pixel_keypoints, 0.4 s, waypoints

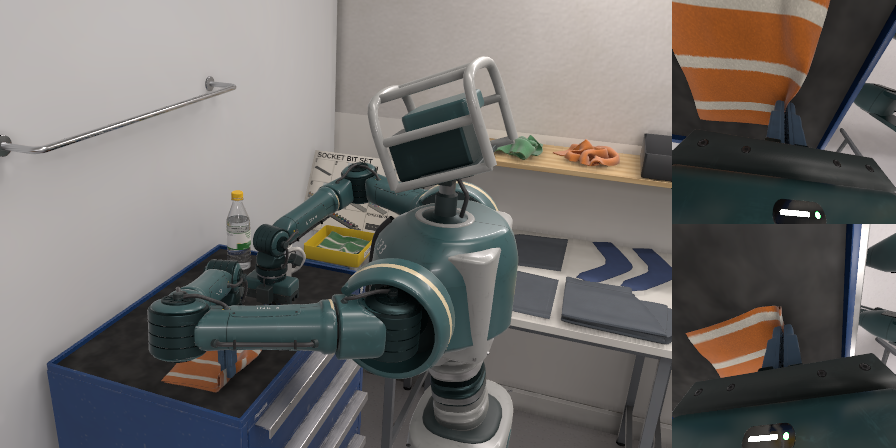R -143 228 1533, -2 93 37, 92 16 -35, 2. L -216 293 1365, -1 93 37, 92 15 -35, 2. Base. Camera 973, 2 -93 -37

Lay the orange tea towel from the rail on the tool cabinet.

R436579500432649500443652499 L390638500399720499387715500
